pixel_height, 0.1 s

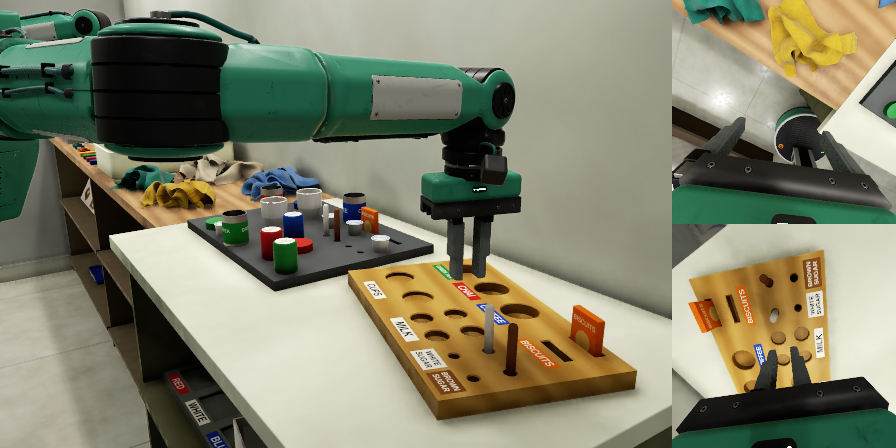R 159 264 697, 0 100 0, -98 0 -21, 19. L -564 137 1442, 0 100 0, 79 0 -62, 110. Base. Camera 378, -1 28 96, 100 2 0

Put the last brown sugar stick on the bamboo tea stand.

R445252118500500500506 L103116241500500500500 B500500500
